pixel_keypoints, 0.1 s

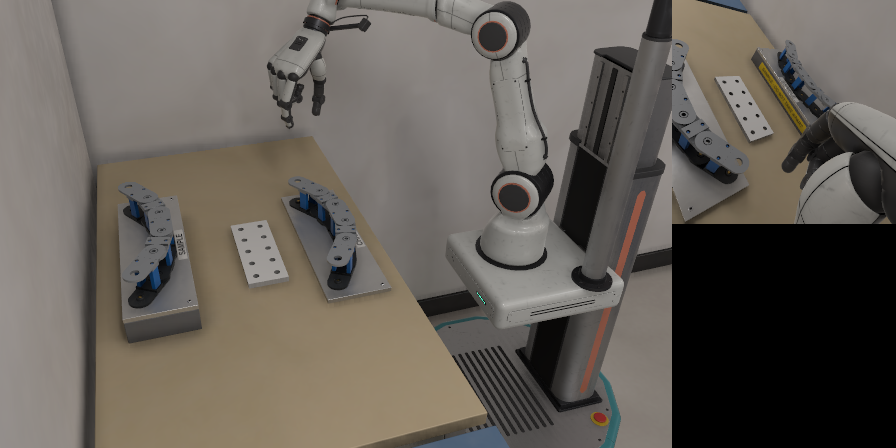R -79 -261 1533, 1 84 55, -65 43 -63, 45, tips 21 21 176, 21 112 177, 9 62 105, -14 57 94, -30 56 85. Base. Camera 828, 0 -83 -55

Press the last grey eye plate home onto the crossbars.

done
